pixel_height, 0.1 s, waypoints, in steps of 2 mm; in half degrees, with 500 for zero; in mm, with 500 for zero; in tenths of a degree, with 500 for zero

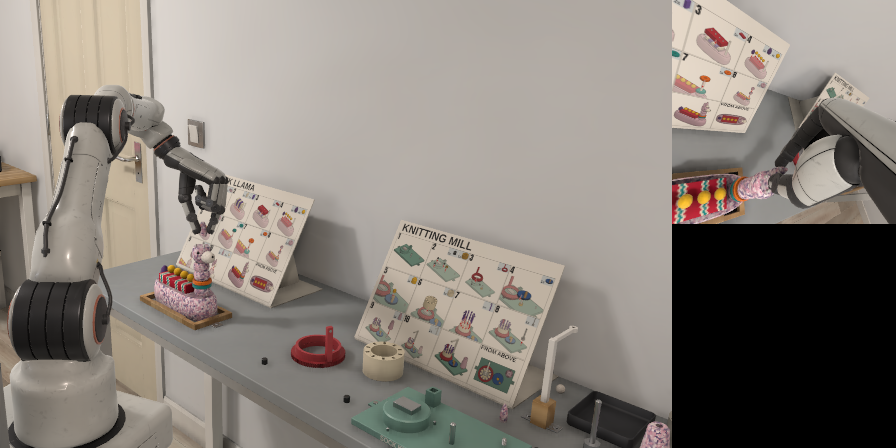R -299 499 1620, 3 98 -18, 99 0 16, 1, tips 21 49 177, 23 81 179, 9 63 94, -14 59 84, -31 58 76. Base. Camera 1552, 1 29 96, 100 -3 0

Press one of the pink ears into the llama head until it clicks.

R204228523500500501499t501508498i501493498m500500500r500499500l501500501 B500500500
